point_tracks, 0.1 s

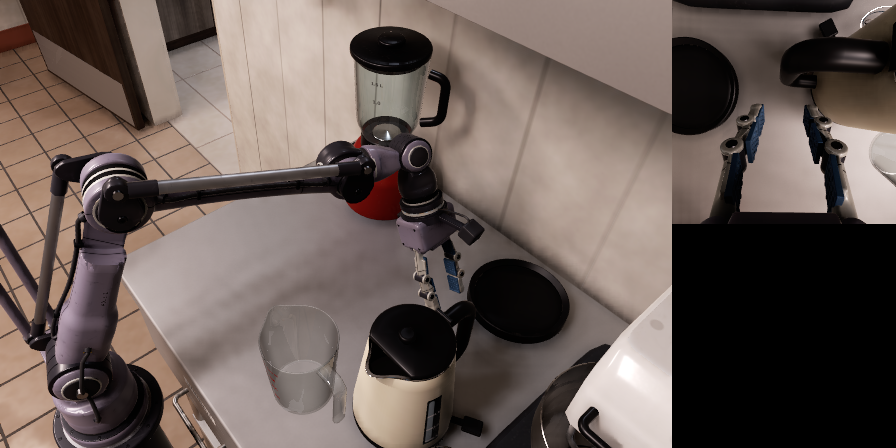R 169 104 885, 28 86 43, -76 47 -44, 43. Camera 1752, -1 -70 -71
0: (426.4, 223.8, 0.833)
1: (455.6, 278.8, 0.898)
2: (428.6, 299.5, 0.871)

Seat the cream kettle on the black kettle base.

0: (428.7, 231.7, 0.833)
1: (458.0, 287.1, 0.897)
2: (430.4, 307.5, 0.870)
